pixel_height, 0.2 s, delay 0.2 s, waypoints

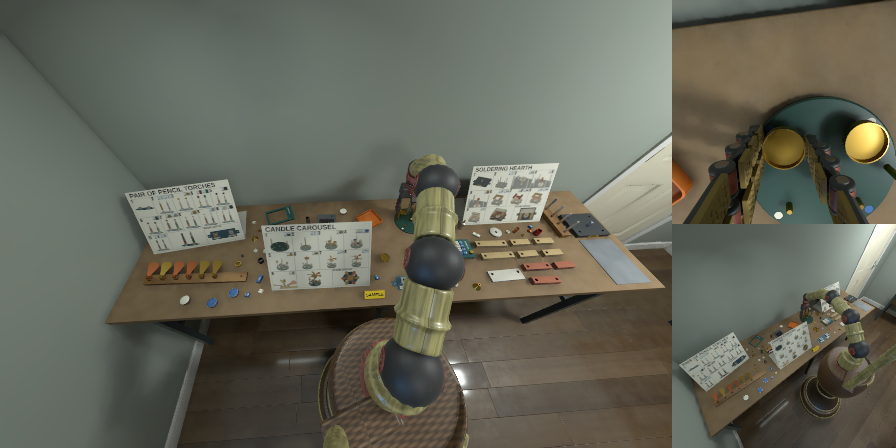R 354 900 778, 0 100 0, 100 0 -1, 40. Base. Camera 938, 0 79 61, 100 0 0

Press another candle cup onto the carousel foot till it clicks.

R402210039501500501512 B500500500
